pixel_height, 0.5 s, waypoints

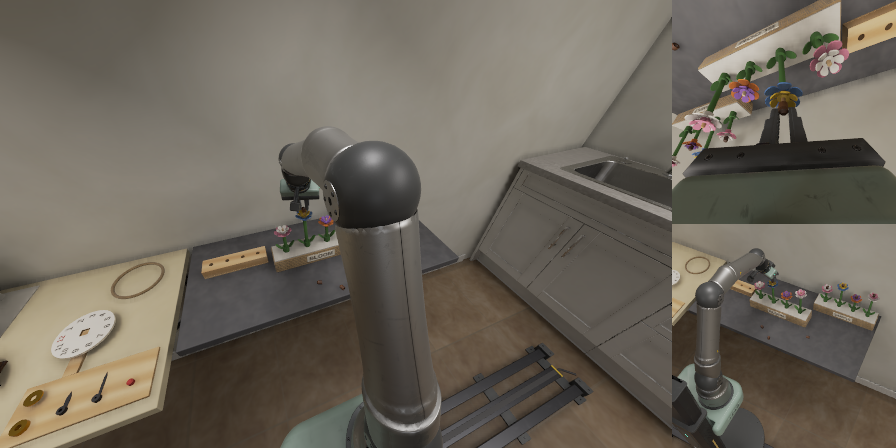R -109 426 620, -4 90 43, -100 -1 -7, 13. Base. Camera 665, 0 63 78, 100 0 0

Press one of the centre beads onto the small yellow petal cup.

R303206232500500500493 B500500500
